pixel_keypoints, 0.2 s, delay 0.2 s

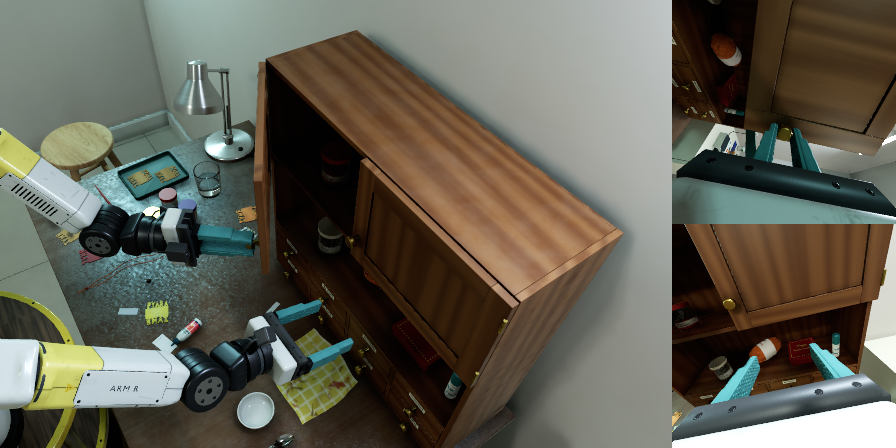R -12 183 966, 74 -18 64, 59 63 -51, 85. L -162 36 982, 100 9 -2, 4 -66 -75, 24. Camera 1989, 5 -66 -75

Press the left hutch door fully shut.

R449724480488658482522725479 L399532492464514524464525506
